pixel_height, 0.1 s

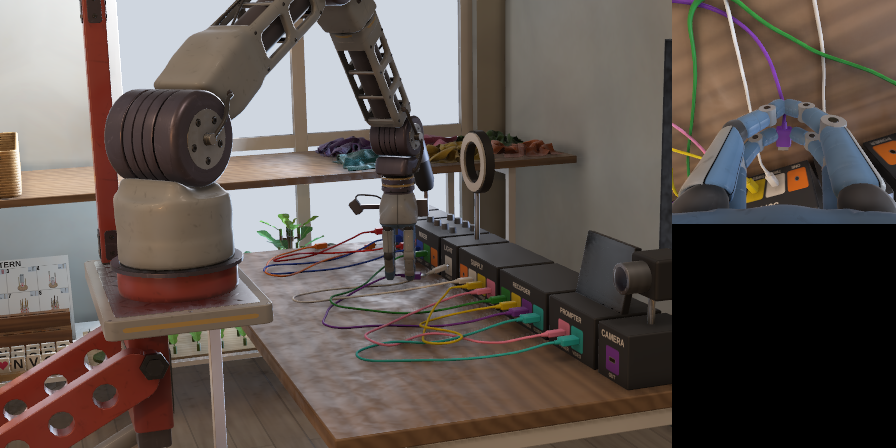R 103 484 1924, 1 100 1, 10 -1 99, 0, tips 19 -4 147, 18 6 147, -18 14 146, -18 -15 145. Base. Camera 527, -1 20 98, 100 3 0

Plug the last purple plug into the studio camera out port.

R394265063t499538469i500450453m500451459r500549462 B500500500
